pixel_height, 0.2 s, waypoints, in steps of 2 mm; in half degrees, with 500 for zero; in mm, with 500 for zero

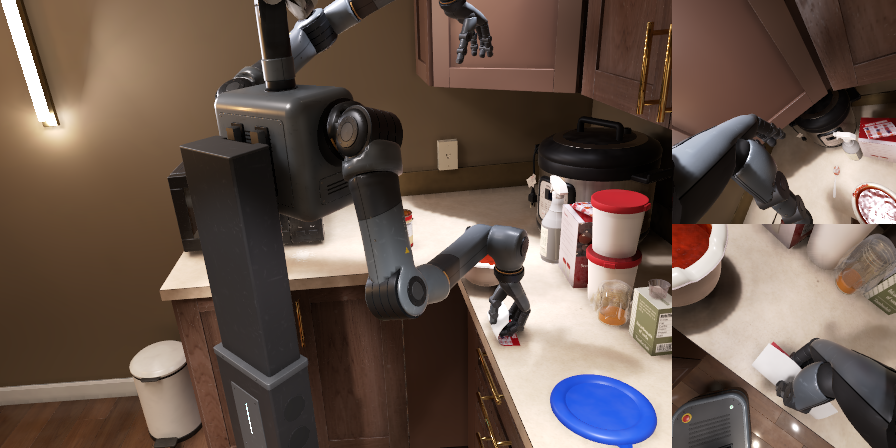R 306 739 1086, -56 83 5, 83 56 4, 0, tips 21 51 119, 25 66 125, 6 65 125, -14 66 121. L 332 159 1401, 0 100 0, -71 0 -70, 96, tips 17 13 122, 29 -106 123, 6 -107 125, -18 -107 121. Camera 1675, -4 38 92, 100 10 0

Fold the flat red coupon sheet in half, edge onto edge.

R493321466499513498500t500503499i500500500m500505500r500500500 L473055757
